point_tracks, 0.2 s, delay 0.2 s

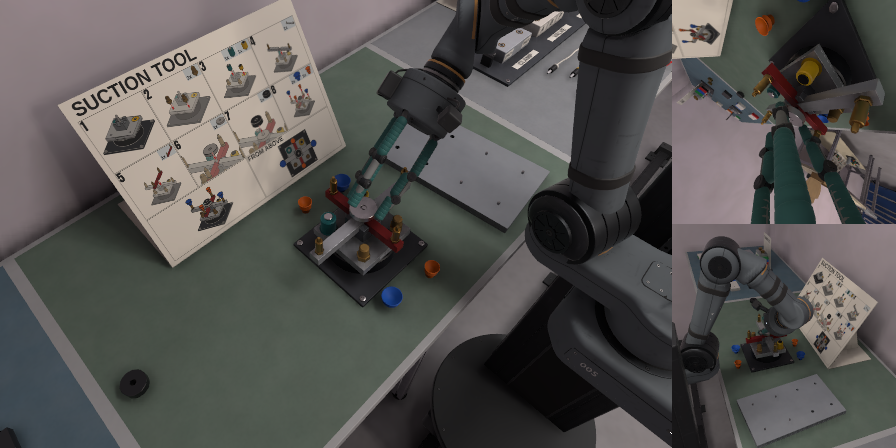R 44 -37 690, -52 83 19, 43 6 90, 49. Camera 675, 0 -58 -82
0: (406.7, 131.6, 0.667)
1: (354.9, 196.5, 0.659)
2: (371.7, 201.4, 0.721)

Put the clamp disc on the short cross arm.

0: (405.6, 137.1, 0.676)
1: (359.5, 202.5, 0.686)
2: (367.0, 204.5, 0.714)
